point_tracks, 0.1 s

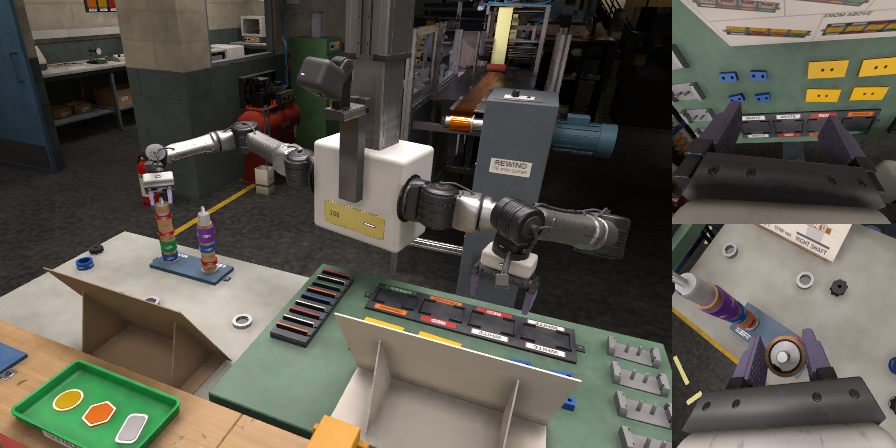R -584 -69 1540, 22 93 -29, -94 13 -31, 44. L 338 148 941, -1 90 44, -80 -27 53, 94. Base. Camera 865, 2 -90 -44
0: (156.6, 170.2, 1.574)
1: (170.7, 201.2, 1.550)
2: (150.4, 203.5, 1.530)
10: (510.9, 243.6, 0.889)
11: (473.5, 285.6, 0.972)
12: (528.9, 305.4, 0.911)
base: (0.000, 0.000, 0.000)

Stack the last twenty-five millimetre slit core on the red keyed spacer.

0: (156.8, 173.0, 1.578)
1: (174.0, 203.7, 1.557)
2: (147.4, 206.7, 1.531)
10: (510.9, 243.5, 0.889)
11: (473.5, 285.5, 0.971)
12: (528.9, 305.3, 0.911)
